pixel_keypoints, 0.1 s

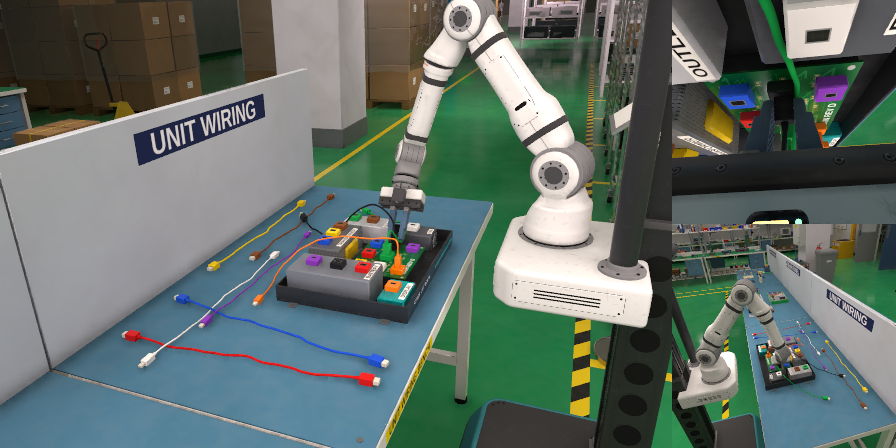R 154 28 1463, -20 96 -20, 92 11 -38, 18. Base. Camera 636, -4 -93 -37

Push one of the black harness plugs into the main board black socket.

R566449500549513502567517499
